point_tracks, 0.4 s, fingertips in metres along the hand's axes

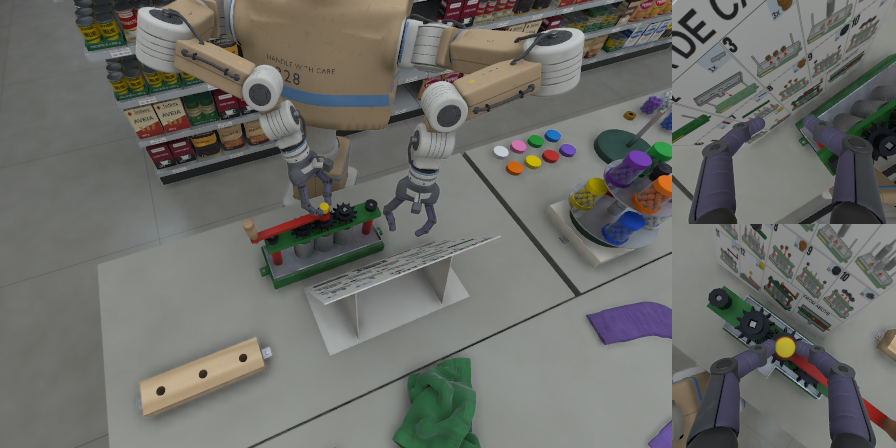R -31 -46 875, 36 71 60, -54 69 -49, 17, tips 0 -16 146, 0 18 146. L 168 11 854, -9 74 67, -98 -20 8, 45, tips 0 31 146, 0 -30 147. Base. Camera 944, 3 -54 -84
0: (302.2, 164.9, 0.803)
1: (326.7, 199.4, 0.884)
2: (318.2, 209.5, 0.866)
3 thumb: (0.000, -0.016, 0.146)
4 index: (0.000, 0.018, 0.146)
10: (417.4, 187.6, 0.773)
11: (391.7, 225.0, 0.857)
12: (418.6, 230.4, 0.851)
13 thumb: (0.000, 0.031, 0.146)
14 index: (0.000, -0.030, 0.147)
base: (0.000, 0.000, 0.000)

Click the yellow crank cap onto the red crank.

0: (299.2, 166.2, 0.811)
1: (324.9, 202.1, 0.884)
2: (319.8, 208.2, 0.873)
3 thumb: (0.000, -0.005, 0.142)
4 index: (0.000, 0.001, 0.140)
10: (417.3, 187.6, 0.773)
11: (391.8, 225.0, 0.857)
12: (418.5, 230.3, 0.851)
13 thumb: (0.000, 0.031, 0.147)
